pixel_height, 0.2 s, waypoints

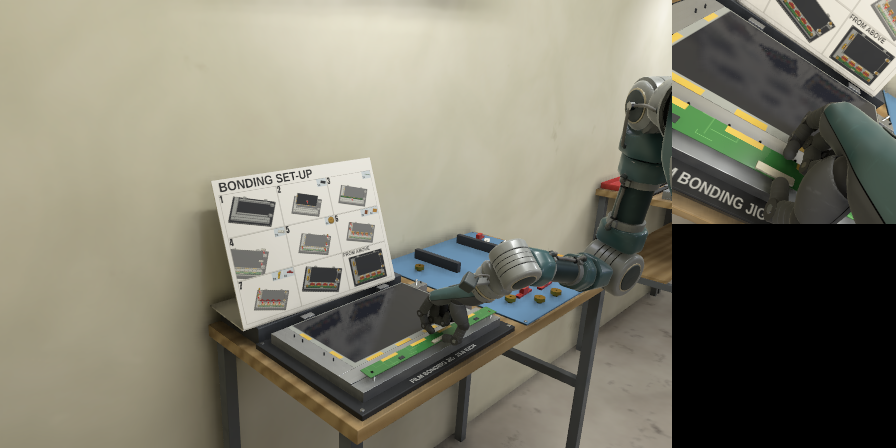R 201 530 947, -16 99 -2, -65 -9 75, 10, tips 17 29 107, 18 64 109, 6 43 68, -10 42 60, -22 40 54. Base. Camera 565, 0 30 95, 100 -1 0

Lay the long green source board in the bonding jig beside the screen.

R437340032499500503490t500503498i501495498m500500500l500500500 B500500500
